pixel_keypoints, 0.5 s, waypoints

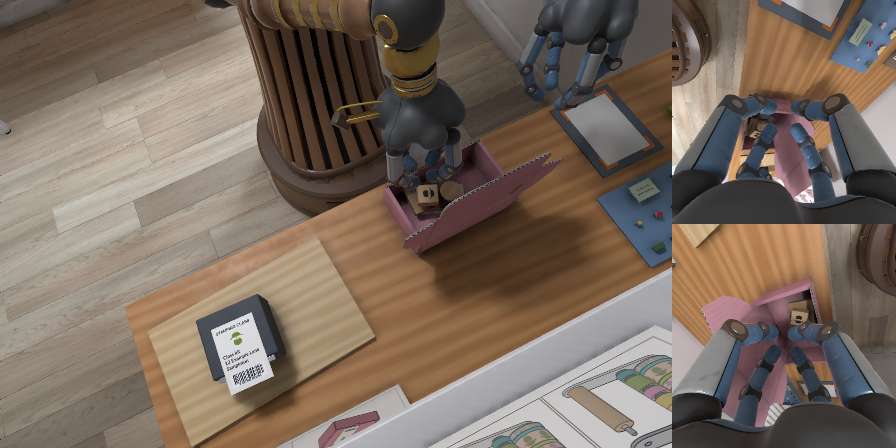R 146 -92 692, 23 52 82, 64 -72 28, 30, tips 0 -24 178, 21 0 178, 0 26 178, -19 0 176. L 376 -227 695, 8 62 78, 100 -3 -8, 37, tips 0 27 179, 28 0 179, 0 -29 179, -28 0 179. Base. Camera 1601, -7 -33 -94

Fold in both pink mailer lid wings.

R532381397550472407560436410t500500501i504500501m500499501r494500503 L751231429730344433701338438t500493498i490500497m500509497r510500497 B500500500
